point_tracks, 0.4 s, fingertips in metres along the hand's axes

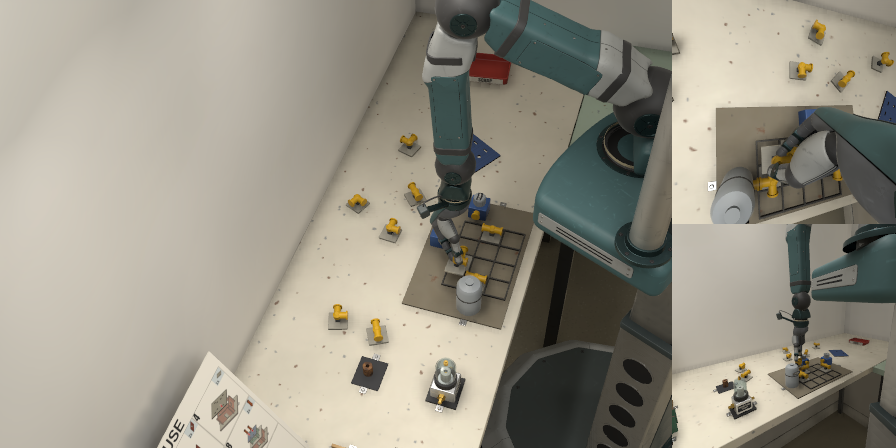R 241 66 1787, 31 92 25, -27 -17 95, 5, tips 15 33 125, 16 61 125, 7 45 65. Base. Camera 2315, -9 -63 -77
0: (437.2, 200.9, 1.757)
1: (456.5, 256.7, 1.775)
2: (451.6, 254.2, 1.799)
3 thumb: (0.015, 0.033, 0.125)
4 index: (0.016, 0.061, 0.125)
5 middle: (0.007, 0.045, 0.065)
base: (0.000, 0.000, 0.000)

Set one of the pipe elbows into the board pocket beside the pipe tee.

0: (435.1, 205.6, 1.766)
1: (453.8, 260.8, 1.786)
2: (450.0, 258.8, 1.805)
3 thumb: (0.016, 0.039, 0.123)
4 index: (0.017, 0.055, 0.124)
